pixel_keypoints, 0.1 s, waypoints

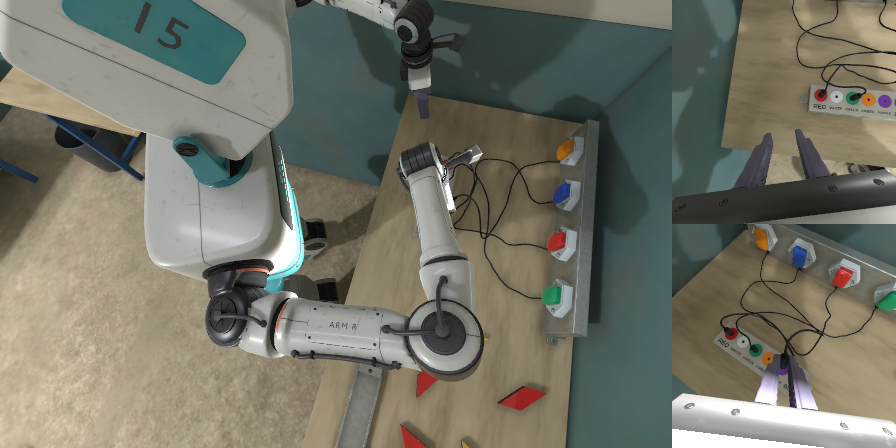R 279 -60 763, 50 19 85, 14 95 -29, 14. L 244 -324 850, 33 34 88, -6 94 -34, 40. Base. Camera 861, -8 -34 -94

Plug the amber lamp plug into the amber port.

R596433532610446519611457525 L582275501587338500586312500 B500500500
